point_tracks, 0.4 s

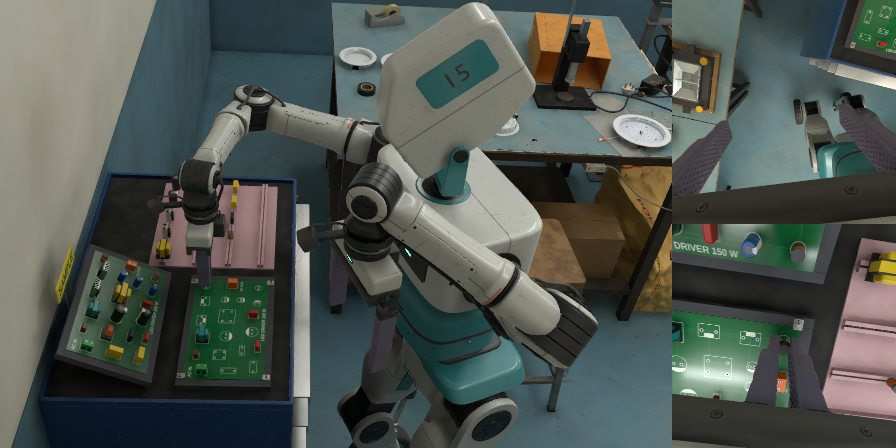R -270 108 1636, -6 76 65, -2 -65 76, 11. L 30 156 1177, -7 76 65, -40 -62 68, 128. Base. Camera 1202, 7 -76 -65
0: (201.3, 231.7, 1.558)
1: (203.2, 280.7, 1.624)
2: (204.8, 270.0, 1.648)
10: (362.8, 269.9, 1.099)
11: (335.5, 294.1, 1.227)
12: (377.3, 364.8, 1.127)
base: (0.000, 0.000, 0.000)

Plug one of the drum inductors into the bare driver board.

0: (201.5, 232.9, 1.560)
1: (203.6, 279.9, 1.630)
2: (204.6, 273.1, 1.645)
10: (362.8, 270.1, 1.099)
11: (335.5, 294.3, 1.227)
12: (377.4, 365.0, 1.127)
